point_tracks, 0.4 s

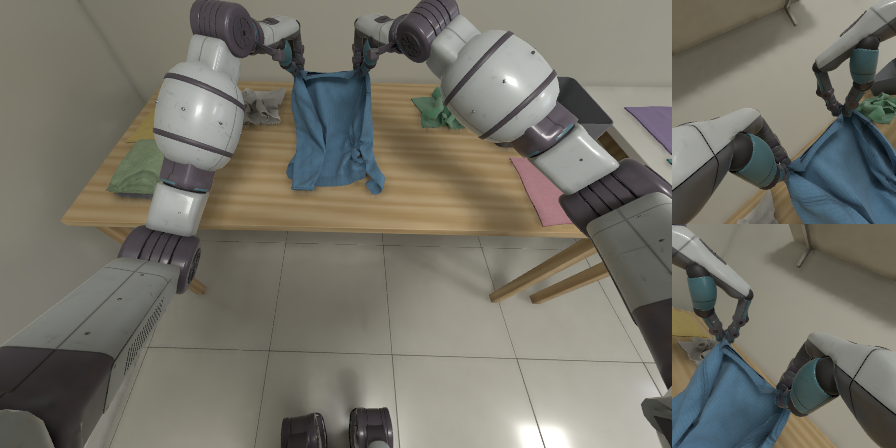R 64 -425 681, -18 15 97, -37 -93 7, 0, tips 20 46 154, 27 65 155, 6 63 154. L -105 -421 683, 17 16 97, -36 93 -9, 0, tips 17 -51 153, 26 -66 155, 6 -62 155. Base. Head -5 57. Camera 1385, 0 -54 -84
0: (373.4, 24.6, 0.564)
1: (360.2, 68.5, 0.680)
2: (357.5, 62.0, 0.682)
3: (0.020, 0.046, 0.154)
4: (0.027, 0.065, 0.155)
5: (0.006, 0.063, 0.154)
10: (278.6, 26.4, 0.566)
11: (294.6, 70.3, 0.682)
12: (297.4, 63.9, 0.684)
13: (0.017, -0.051, 0.153)
14: (0.026, -0.066, 0.155)
15: (0.006, -0.062, 0.155)
base: (0.000, 0.000, 0.000)
head: (-0.080, 1.000)

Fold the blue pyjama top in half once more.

0: (372.9, 25.3, 0.571)
1: (360.0, 69.0, 0.687)
2: (357.2, 62.5, 0.688)
3: (0.025, 0.077, 0.141)
4: (0.029, 0.043, 0.146)
5: (0.007, 0.055, 0.149)
10: (279.7, 27.7, 0.573)
11: (294.9, 71.3, 0.689)
12: (297.7, 65.0, 0.691)
13: (0.025, -0.079, 0.141)
14: (0.029, -0.045, 0.146)
15: (0.007, -0.051, 0.149)
head: (-0.077, 1.000)
